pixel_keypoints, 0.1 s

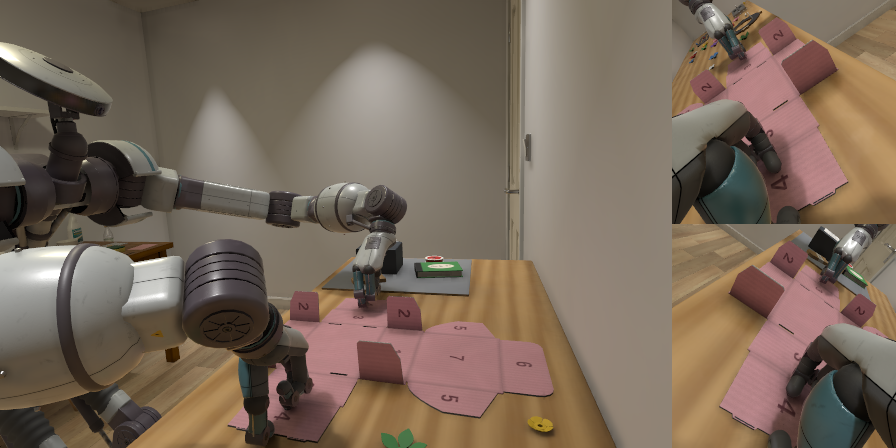R -75 267 570, 7 98 16, 34 -17 92, 25, tips 25 25 136, 25 87 135, 9 54 93. L 80 190 999, 6 99 15, 34 -17 93, 25, tips 25 -25 136, 25 -87 134, 8 -54 93. Base. Camera 351, -6 -99 -16

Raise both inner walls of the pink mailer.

R442657526441794518451778494t499506496i500499500m500500500 L528545485534612490530620504t499495497i500500501m501500501 B500500500
